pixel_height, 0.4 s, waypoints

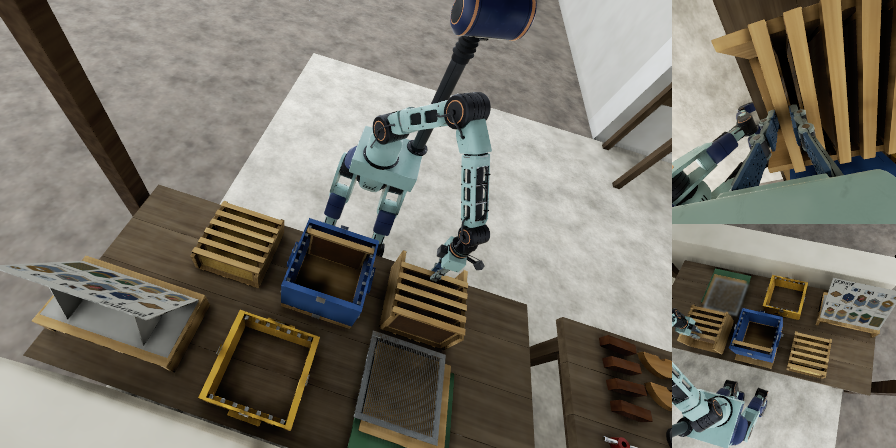R 525 1045 501, 0 100 0, -28 0 -96, 22. Base. Camera 1228, 12 83 54, 99 -15 0

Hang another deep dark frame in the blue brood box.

R452254326500500500479 B500500500
